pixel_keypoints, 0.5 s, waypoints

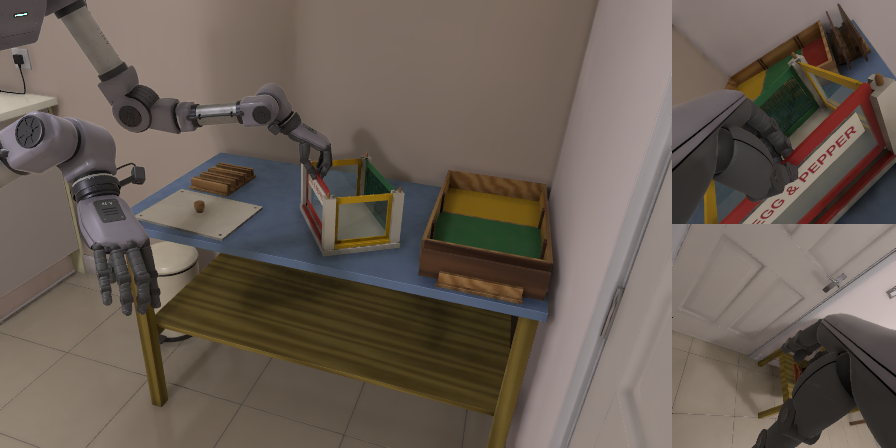R -306 96 762, -8 96 28, 72 25 -65, 96, tips 15 -12 123, 26 105 124, 5 106 125, -16 106 122, -40 102 103. L -50 -128 1346, 4 89 45, -100 6 -1, 0, tips 16 -41 123, 21 -56 124, 5 -52 125, -11 -49 121, -29 -52 109. Base. Camera 673, 4 -89 -46

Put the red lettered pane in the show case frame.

R291478500t500500500 L477369506475435506486434506t500501500i500498500m500499500r500499500l500498500 B500500500
